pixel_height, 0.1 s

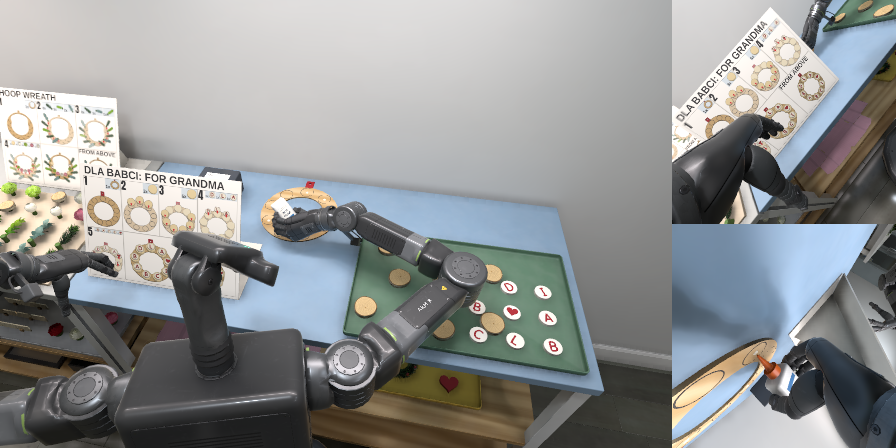R -142 824 845, -51 25 82, -74 35 -57, 38, tips 15 19 124, 20 72 125, 4 72 126, -13 71 121, -28 68 109. L -538 735 531, 3 100 3, -52 4 -86, 96, tips 15 12 123, 21 -106 124, 4 -106 125, -13 -107 122, -28 -104 102. Base. Camera 880, -1 71 70, 100 1 0

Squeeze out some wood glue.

R293211069500500500485t499512498i500493499m500497499r500498500l500500500 L088290146500500500500
